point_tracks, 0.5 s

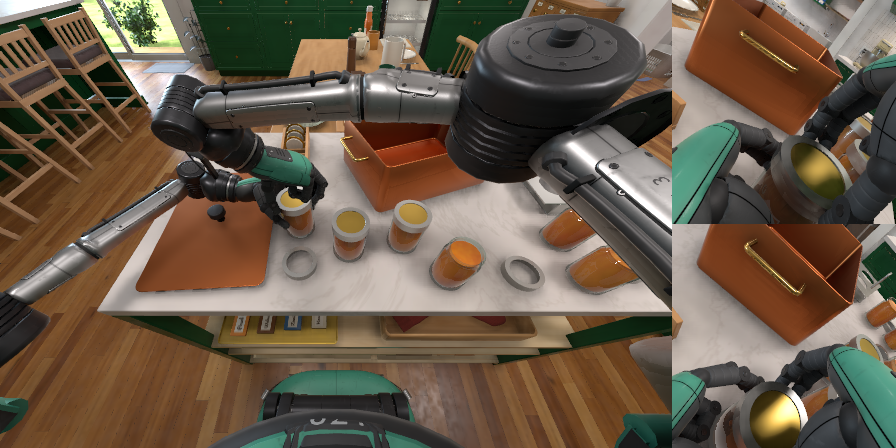R -79 -47 441, 0 62 79, 92 -31 24, 62, tips 9 6 124, 25 84 125, 6 82 125, -10 43 56, -22 42 51. L -81 -25 478, 71 69 -11, -65 60 -47, 59, tips 14 -9 124, 24 -82 125, 7 -83 126, -10 -43 56, -22 -42 50. Base. Head 0 43. Camera 417, 0 -61 -79
0: (283.6, 144.7, 0.347)
1: (274.4, 205.2, 0.431)
2: (314.3, 193.3, 0.451)
3: (0.009, 0.006, 0.124)
4: (0.025, 0.084, 0.125)
5: (0.006, 0.082, 0.125)
6: (-0.010, 0.043, 0.056)
7: (-0.022, 0.042, 0.051)
10: (258.8, 173.9, 0.491)
11: (283.0, 222.5, 0.460)
12: (309.9, 201.3, 0.497)
13: (0.014, -0.009, 0.124)
14: (0.024, -0.082, 0.125)
15: (0.007, -0.083, 0.126)
16: (-0.010, -0.043, 0.056)
17: (-0.022, -0.042, 0.050)
base: (0.000, 0.000, 0.000)
head: (0.002, 0.752)

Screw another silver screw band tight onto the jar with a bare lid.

0: (283.0, 143.9, 0.347)
1: (269.8, 205.5, 0.430)
2: (317.5, 191.9, 0.453)
3: (0.010, -0.002, 0.124)
4: (0.025, 0.095, 0.125)
5: (0.007, 0.095, 0.126)
6: (-0.010, 0.042, 0.058)
7: (-0.022, 0.041, 0.052)
10: (258.8, 174.4, 0.491)
11: (281.1, 224.8, 0.457)
12: (312.3, 199.5, 0.501)
13: (0.014, 0.000, 0.124)
14: (0.024, -0.091, 0.125)
15: (0.007, -0.092, 0.126)
16: (-0.010, -0.042, 0.058)
17: (-0.021, -0.041, 0.051)
